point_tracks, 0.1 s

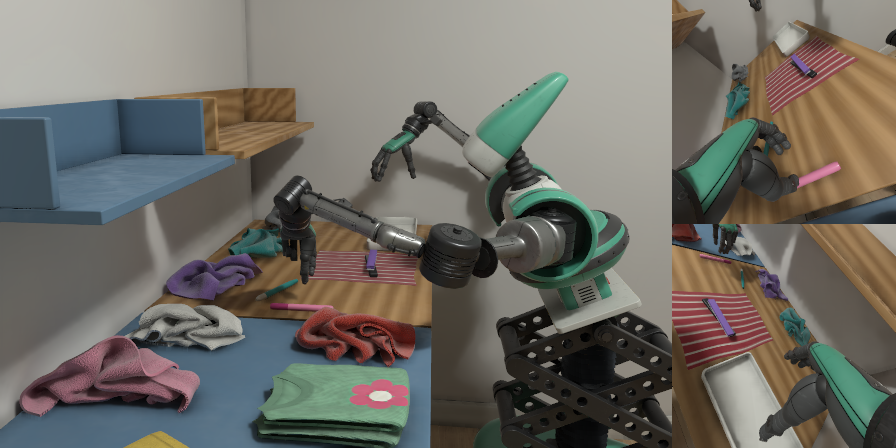R 181 -144 1916, 1 97 22, -93 9 -35, 96, tips 15 -12 123, 21 106 124, 4 106 125, -13 107 122, -28 104 102. L -65 109 1395, 0 97 23, -5 23 -97, 38, tips 15 -20 124, 24 -73 125, 6 -73 125, -10 -40 66, -21 -39 60. Base. Camera 511, 0 -97 -23
0: (395.3, 135.3, 1.889)
1: (411.9, 174.0, 1.937)
2: (377.4, 176.5, 1.896)
3: (0.015, -0.012, 0.123)
4: (0.021, 0.106, 0.124)
5: (0.004, 0.106, 0.125)
6: (-0.013, 0.107, 0.122)
7: (-0.028, 0.104, 0.102)
10: (304.8, 219.4, 1.368)
11: (304.0, 276.8, 1.367)
12: (306.5, 268.7, 1.424)
13: (0.015, -0.020, 0.124)
14: (0.024, -0.073, 0.125)
15: (0.006, -0.073, 0.125)
16: (-0.010, -0.040, 0.066)
17: (-0.021, -0.039, 0.060)
base: (0.000, 0.000, 0.000)

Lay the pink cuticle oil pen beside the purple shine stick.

0: (395.3, 135.2, 1.890)
1: (411.9, 174.0, 1.937)
2: (377.4, 176.5, 1.896)
10: (300.2, 228.3, 1.355)
11: (298.8, 286.3, 1.354)
12: (303.6, 277.7, 1.411)
15: (0.006, -0.074, 0.125)
16: (-0.010, -0.040, 0.065)
